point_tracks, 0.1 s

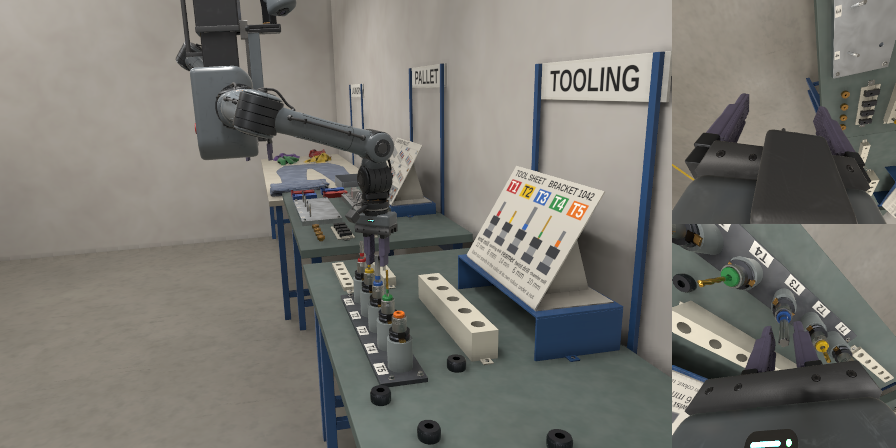R 104 90 1351, 5 97 24, -85 -8 52, 28. L -337 -290 2352, 5 97 25, 96 1 -26, 94. Base. Camera 1446, -5 -97 -25
0: (374.5, 212.4, 1.322)
1: (384.8, 259.9, 1.338)
2: (367.8, 257.7, 1.363)
10: (255.7, 129.1, 2.322)
11: (270.3, 156.6, 2.337)
12: (246.2, 157.1, 2.367)
base: (0.000, 0.000, 0.000)

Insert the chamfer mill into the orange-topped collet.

0: (374.4, 210.2, 1.320)
1: (384.7, 257.8, 1.337)
2: (367.7, 255.6, 1.362)
